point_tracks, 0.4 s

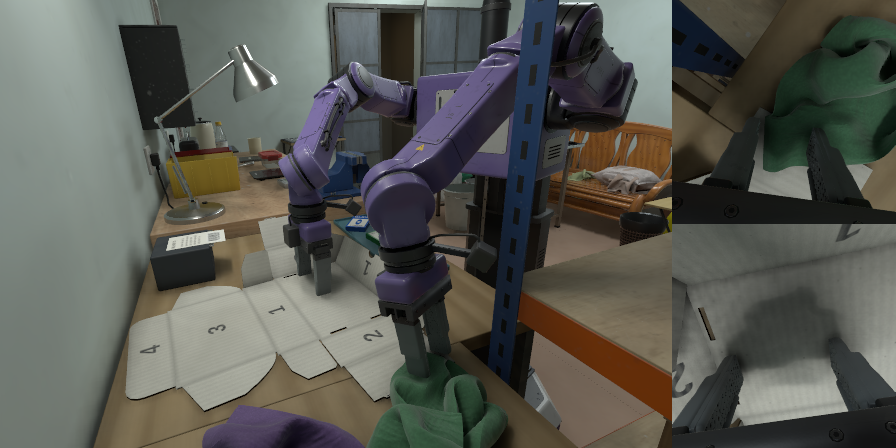R -44 104 688, 5 94 33, 45 27 -85, 81. L 121 169 461, 23 96 16, -68 28 -68, 45. Base. Camera 340, -6 -94 -33
0: (307.4, 218.2, 0.648)
1: (302.5, 267.1, 0.730)
2: (323.4, 287.9, 0.645)
10: (409.8, 266.1, 0.442)
11: (414.6, 366.7, 0.439)
12: (439.9, 340.3, 0.483)
base: (0.000, 0.000, 0.000)

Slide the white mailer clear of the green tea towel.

0: (307.7, 226.2, 0.654)
1: (303.3, 273.9, 0.736)
2: (324.1, 295.1, 0.651)
10: (410.7, 269.7, 0.447)
11: (419.3, 365.1, 0.451)
12: (437.7, 345.7, 0.483)
